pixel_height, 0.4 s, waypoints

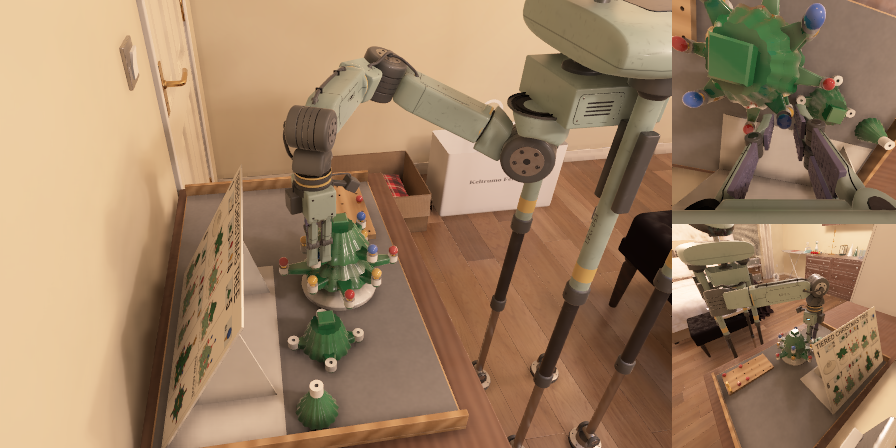R -38 598 740, 0 100 0, 40 0 -92, 26. Base. Camera 756, 0 59 81, 100 0 0

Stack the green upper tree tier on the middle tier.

R314239184500501500520 B500500500
